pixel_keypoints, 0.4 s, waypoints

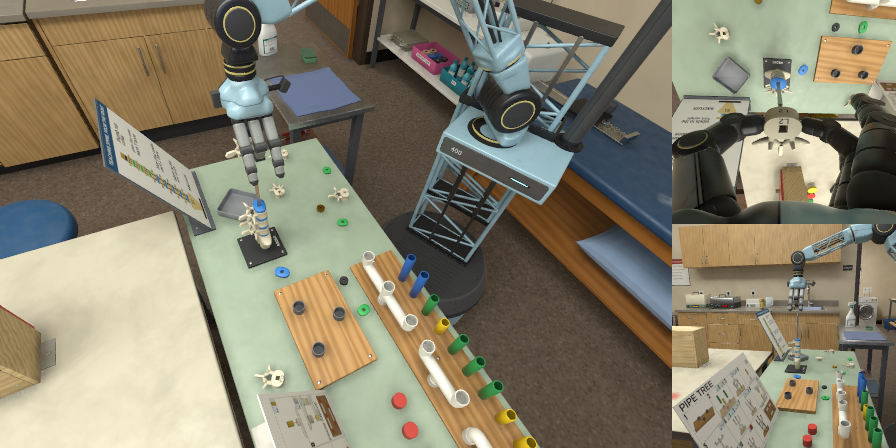R -196 -175 799, -6 67 74, 46 67 -58, 42, tips 0 -35 158, 30 95 176, 0 30 160, -30 95 176. Base. Camera 934, 8 -62 -78

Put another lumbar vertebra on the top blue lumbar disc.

R414345557415403541421419553t500503499i500500500m500496498r500501499
